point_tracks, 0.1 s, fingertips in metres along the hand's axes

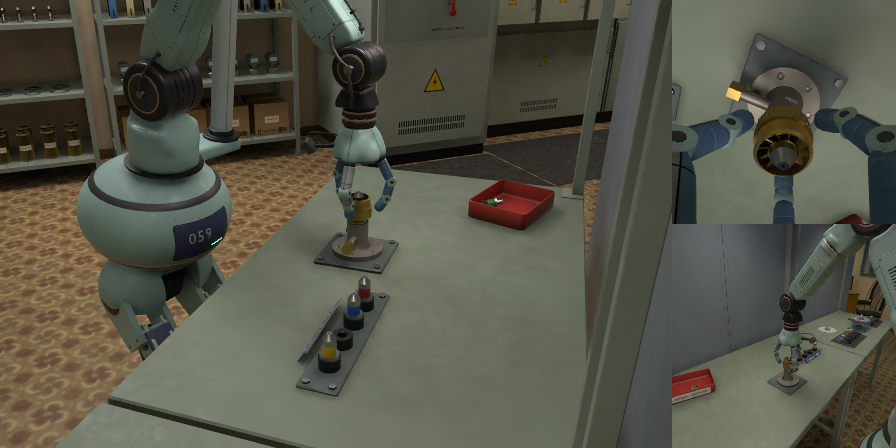R 41 -36 1167, 0 91 41, 41 -37 83, 59, tips 0 -37 147, 33 18 147, -33 19 147. Base. Camera 546, 0 -91 -41
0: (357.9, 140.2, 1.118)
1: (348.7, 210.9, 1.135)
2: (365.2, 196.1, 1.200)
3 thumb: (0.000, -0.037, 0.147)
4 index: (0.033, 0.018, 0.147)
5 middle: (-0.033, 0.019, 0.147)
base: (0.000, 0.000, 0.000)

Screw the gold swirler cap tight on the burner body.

0: (357.8, 140.2, 1.118)
1: (357.0, 210.1, 1.138)
2: (357.1, 196.8, 1.197)
3 thumb: (0.000, -0.031, 0.147)
4 index: (0.028, 0.016, 0.147)
5 middle: (-0.028, 0.016, 0.147)
